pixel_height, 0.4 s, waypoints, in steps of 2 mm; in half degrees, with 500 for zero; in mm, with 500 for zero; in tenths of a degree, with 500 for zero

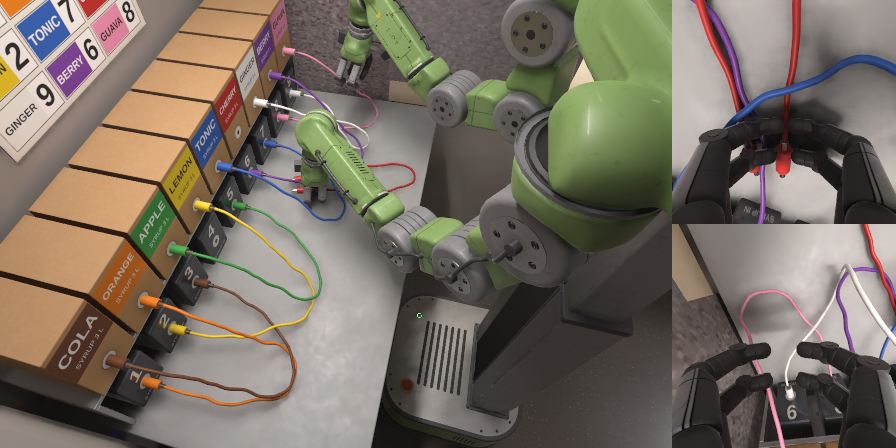R 15 719 954, -13 99 7, -45 0 -89, 24, tips 18 -20 131, 18 20 131, -18 20 131, -18 -20 131. L -95 859 693, -12 98 15, 5 16 -99, 2, tips 19 10 131, 18 -8 132, -18 -15 131, -18 16 131. Base. Camera 1721, -3 83 56, 100 4 0

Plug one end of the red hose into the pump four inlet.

R351081501500500500501i500500500m500500500r500500500 L313189433500500500498t500481485i500528475m500529479r500470478 B500500500
